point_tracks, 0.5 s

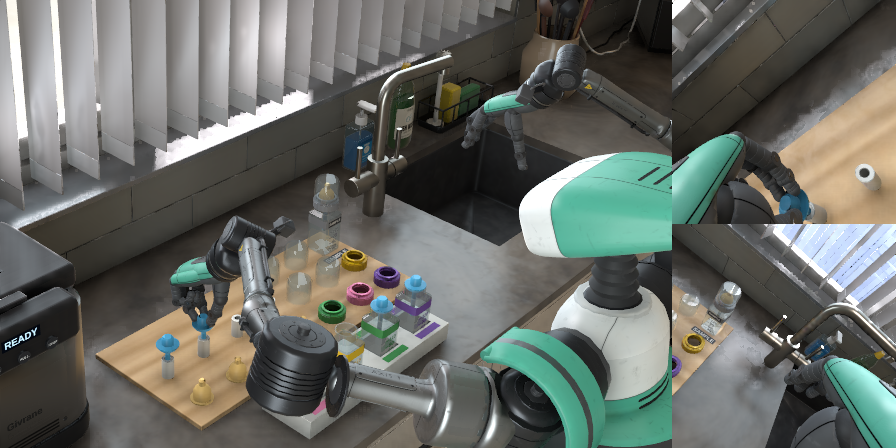R 286 -129 1968, -7 85 51, -76 -38 53, 96, tips 15 -12 123, 21 106 124, 4 106 125, -13 107 122, -28 104 102. L -211 147 1763, -7 86 50, 76 37 -53, 11, tips 15 -33 124, 24 -57 125, 6 -61 125, -10 -40 63, -21 -39 57. Base. Camera 1131, 7 -86 -51
0: (504.0, 90.0, 1.907)
1: (521.3, 162.6, 1.938)
2: (467.6, 140.2, 1.999)
3: (0.015, -0.012, 0.123)
4: (0.021, 0.106, 0.124)
5: (0.004, 0.106, 0.125)
6: (-0.013, 0.107, 0.122)
7: (-0.028, 0.104, 0.102)
10: (204.6, 250.8, 1.703)
11: (210.4, 318.1, 1.755)
12: (196.9, 310.0, 1.772)
13: (0.015, -0.033, 0.124)
14: (0.024, -0.057, 0.125)
15: (0.006, -0.061, 0.125)
16: (-0.010, -0.040, 0.063)
17: (-0.021, -0.039, 0.057)
base: (0.000, 0.000, 0.000)

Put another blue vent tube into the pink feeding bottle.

0: (504.0, 90.0, 1.907)
1: (521.3, 162.6, 1.938)
2: (467.5, 140.2, 1.999)
10: (204.8, 243.0, 1.696)
11: (208.2, 309.4, 1.751)
12: (199.5, 304.2, 1.761)
13: (0.016, -0.041, 0.121)
14: (0.023, -0.053, 0.124)
15: (0.006, -0.057, 0.124)
16: (-0.010, -0.041, 0.058)
17: (-0.021, -0.040, 0.053)
